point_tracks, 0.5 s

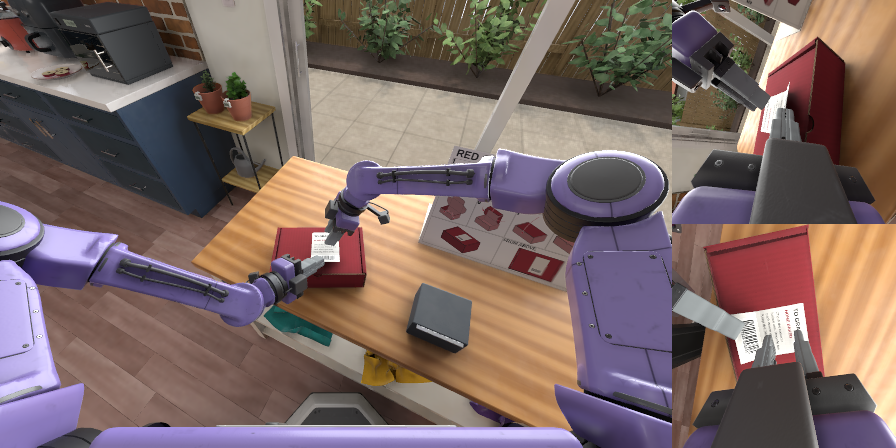R -14 30 666, -37 58 72, -2 -78 62, 29. L -48 97 633, 64 -29 71, 1 93 37, 0. Base. Head 0 50. Camera 645, 0 -64 -77
0: (348.2, 206.1, 0.579)
1: (329.9, 241.8, 0.651)
2: (329.8, 227.1, 0.681)
10: (278.5, 282.4, 0.548)
11: (316.5, 264.3, 0.636)
12: (316.2, 257.5, 0.629)
base: (0.000, 0.000, 0.000)
head: (0.001, 0.874)

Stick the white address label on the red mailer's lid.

0: (339.4, 213.8, 0.597)
1: (322.4, 247.7, 0.668)
2: (322.6, 233.0, 0.699)
10: (278.6, 282.4, 0.547)
11: (316.5, 264.4, 0.636)
12: (316.3, 257.5, 0.629)
head: (0.003, 0.873)
